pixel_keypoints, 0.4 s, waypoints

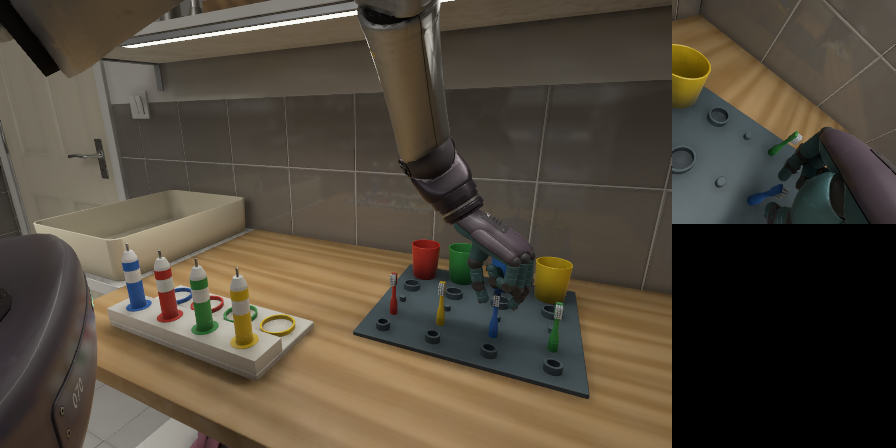R 239 108 562, 2 95 30, 86 13 -49, 14, tips 15 27 124, 15 67 125, 6 43 75, -10 40 66, -21 39 60. Base. Camera 351, -3 -96 -29

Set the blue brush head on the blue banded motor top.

R669492500652605495668611504t500507500i501492500m500500500r500500500l500500499 B500501500
